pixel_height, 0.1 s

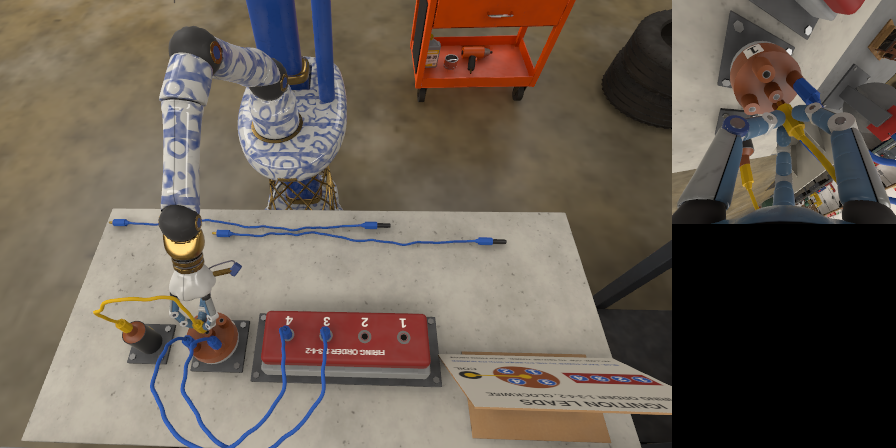R -327 841 275, -6 88 -47, -9 -47 -88, 13, tips 0 -7 144, 16 10 146, -15 8 145. Base. Camera 1014, -3 85 52, 100 3 0

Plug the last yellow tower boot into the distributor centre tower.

R201319167496500500487t500503498i478494488m521496489
